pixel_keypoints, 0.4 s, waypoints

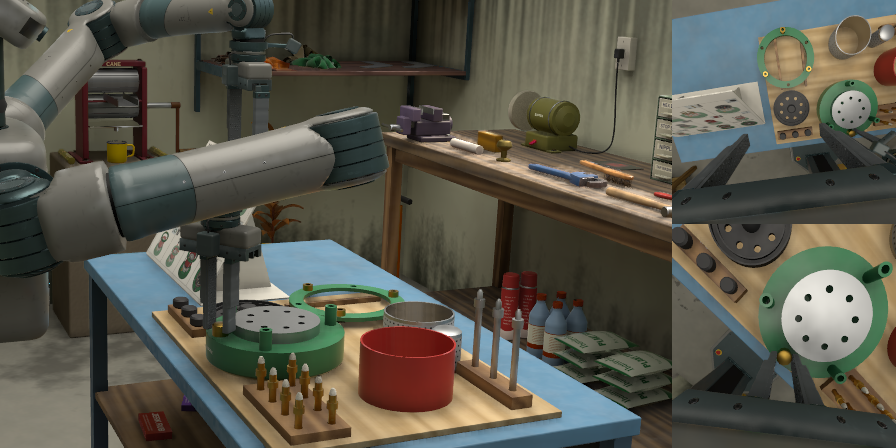R -192 162 1788, -3 97 22, 88 13 -46, 27. L -167 -135 2020, -4 97 22, 40 22 -89, 128. Base. Camera 646, 4 -97 -22

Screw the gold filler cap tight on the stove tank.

R383540502379640506385651497 L411293500 B500500500
